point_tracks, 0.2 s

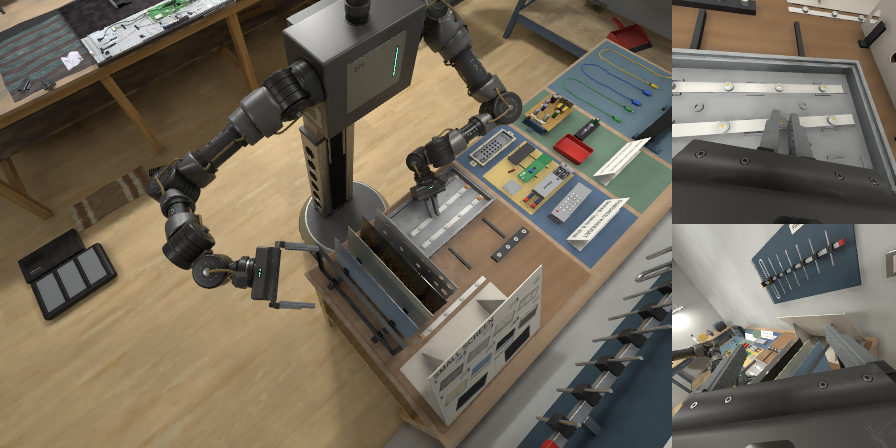R -53 113 723, 100 6 1, -6 97 -22, 110. L 355 -37 1212, 34 88 33, -90 40 -17, 13. Base. Camera 1121, -3 -44 -90
0: (254.8, 272.1, 0.721)
1: (312.8, 245.7, 0.737)
2: (308.3, 306.5, 0.708)
10: (425.0, 182.1, 1.173)
11: (429.3, 214.5, 1.209)
12: (437.0, 210.9, 1.215)
base: (0.000, 0.000, 0.000)

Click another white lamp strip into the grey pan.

0: (254.8, 272.0, 0.721)
1: (312.8, 245.6, 0.737)
2: (308.3, 306.4, 0.709)
10: (425.3, 181.1, 1.169)
11: (430.0, 213.6, 1.205)
12: (437.1, 210.2, 1.211)
